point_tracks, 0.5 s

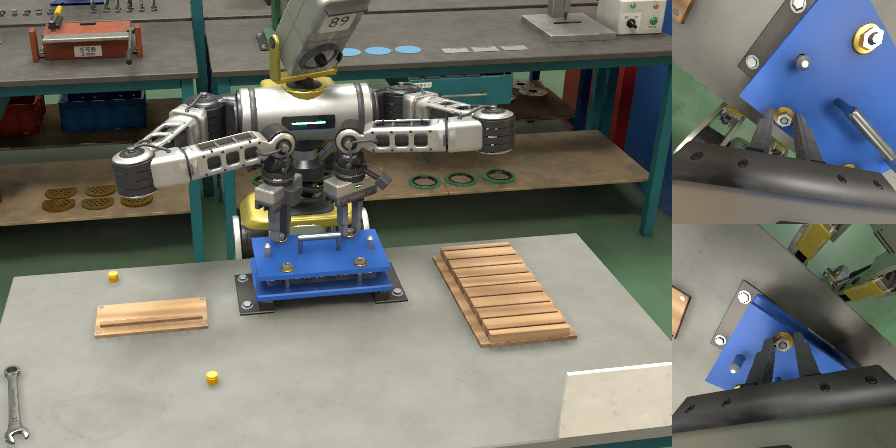R -119 18 1929, -1 89 45, 51 -39 77, 26. L 29 8 1951, -1 89 45, -76 29 -58, 26. Base. Camera 1002, 1 -89 -45
0: (277.7, 180.0, 1.875)
1: (272.9, 235.8, 1.912)
2: (285.0, 227.2, 1.947)
10: (349.4, 175.5, 1.896)
11: (340.5, 229.7, 1.937)
12: (356.6, 223.5, 1.964)
base: (0.000, 0.000, 0.000)

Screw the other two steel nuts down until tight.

0: (277.8, 180.1, 1.875)
1: (276.3, 233.4, 1.922)
2: (281.7, 229.8, 1.937)
10: (349.3, 175.9, 1.897)
11: (345.0, 228.3, 1.945)
12: (352.1, 225.6, 1.957)
